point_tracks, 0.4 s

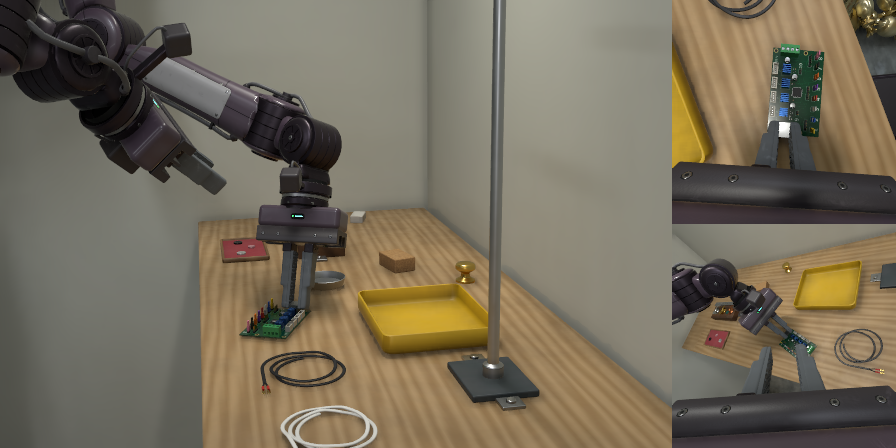R -139 -55 911, 51 43 74, 48 57 -66, 26. L -52 99 1108, -8 99 -13, -96 -5 28, 11. Camera 375, -3 -97 -24
0: (127.7, 112.9, 0.822)
1: (197.2, 160.7, 0.926)
2: (213.5, 183.3, 0.896)
10: (303.3, 208.1, 1.124)
11: (283.9, 297.8, 1.113)
12: (306.3, 299.4, 1.104)

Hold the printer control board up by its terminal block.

0: (132.8, 112.2, 0.823)
1: (200.3, 163.9, 0.926)
2: (217.2, 185.1, 0.895)
10: (302.8, 195.5, 1.119)
11: (287.2, 285.7, 1.107)
12: (301.9, 286.7, 1.101)
